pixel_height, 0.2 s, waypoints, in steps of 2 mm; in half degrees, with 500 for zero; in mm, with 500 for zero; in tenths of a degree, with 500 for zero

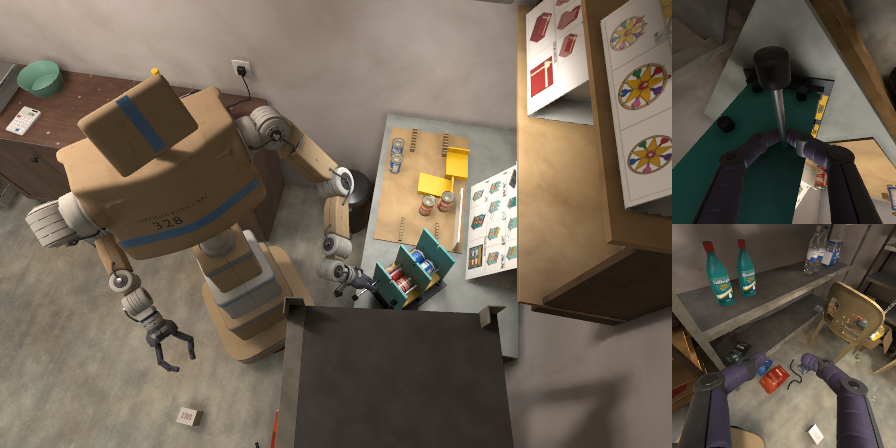R -493 1316 163, 52 52 -68, -77 -6 -64, 40, tips 0 -29 146, 0 28 147. L 111 1346 423, 61 79 6, -52 35 78, 2, tips 0 9 145, 0 -9 146. Base. Camera 2306, -1 90 44, 100 1 0

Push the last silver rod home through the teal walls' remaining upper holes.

R183361495500500500501t500501500i500501499 L374281480500500500498t500488494i500519491 B500500500
